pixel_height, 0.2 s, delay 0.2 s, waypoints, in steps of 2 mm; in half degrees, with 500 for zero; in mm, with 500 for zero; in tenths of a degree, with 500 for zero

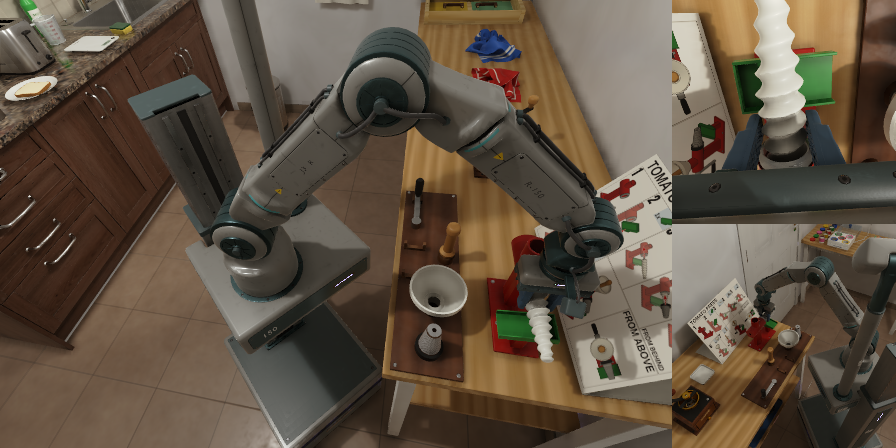R 334 626 308, 3 100 -1, -98 4 19, 38. Base. Camera 1571, -6 76 64, 100 8 0

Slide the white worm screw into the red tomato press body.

R534300473501500500490 B500500500
